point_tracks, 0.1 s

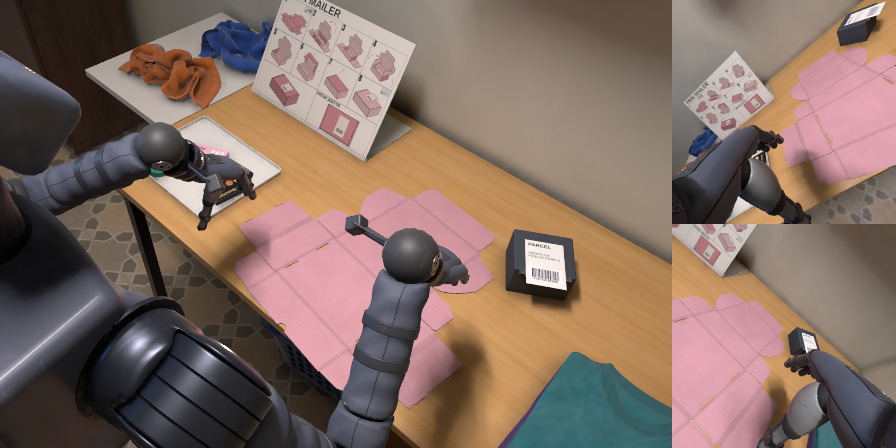R 139 114 973, -6 69 72, 63 -54 57, 96, tips 15 -12 123, 21 106 124, 4 106 125, -13 107 122, -28 104 102. L -202 -29 1109, -6 70 72, -66 51 -56, 96, tips 15 12 123, 21 -106 124, 4 -106 125, -13 -107 122, -28 -104 102. Base. Camera 1752, 4 -68 -73
0: (433.2, 243.3, 0.887)
1: (400.3, 315.0, 0.940)
2: (439.1, 272.0, 1.006)
3: (0.015, -0.012, 0.123)
4: (0.021, 0.106, 0.124)
5: (0.004, 0.106, 0.125)
6: (-0.013, 0.107, 0.122)
7: (-0.028, 0.104, 0.102)
10: (221.4, 157.1, 1.023)
11: (201.7, 223.3, 1.077)
12: (249.1, 192.2, 1.141)
13: (0.015, 0.012, 0.123)
14: (0.021, -0.106, 0.124)
15: (0.004, -0.106, 0.125)
16: (-0.013, -0.107, 0.122)
17: (-0.028, -0.104, 0.102)
base: (0.000, 0.000, 0.000)

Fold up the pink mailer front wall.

0: (428.3, 261.6, 0.915)
1: (394.2, 329.5, 0.968)
2: (435.1, 289.5, 1.033)
10: (246.1, 156.0, 1.069)
11: (223.4, 217.9, 1.124)
12: (271.9, 191.9, 1.184)
base: (0.000, 0.000, 0.001)
